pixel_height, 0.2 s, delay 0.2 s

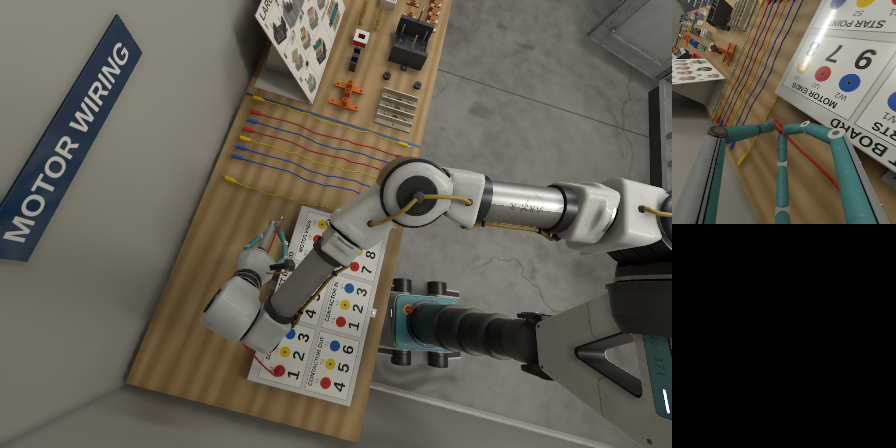R -64 774 173, 19 72 67, -21 69 -69, 10, tips 0 -20 200, 7 1 197, -7 1 197. Base. Camera 847, 11 96 24, 99 -12 0

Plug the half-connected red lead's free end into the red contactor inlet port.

R293250119444489512499t500500500i486499495m513498495 B500500500
